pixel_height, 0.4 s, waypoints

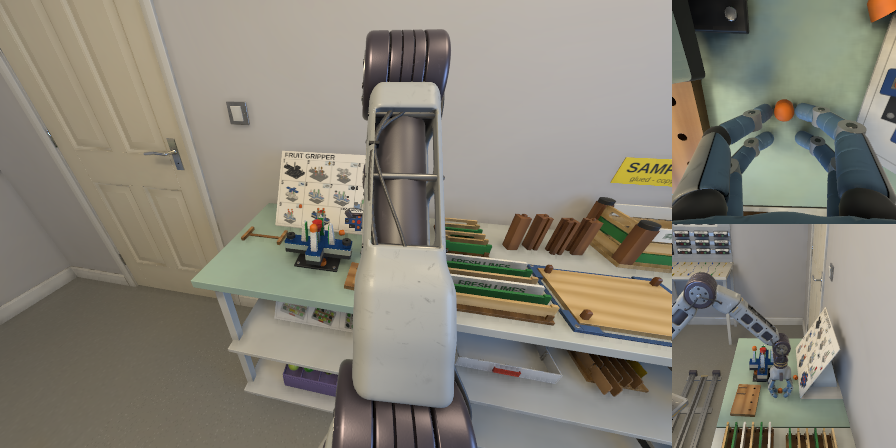R 119 495 673, 1 100 -1, 14 1 99, 24, tips 18 -20 147, 18 21 146, -18 21 146, -18 -21 147. Base. Head -52 31. Camera 511, 0 51 86, 100 0 0

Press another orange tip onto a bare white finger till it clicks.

R369246016500500500480t500507499i500494499m500489499r500511499 B500500500
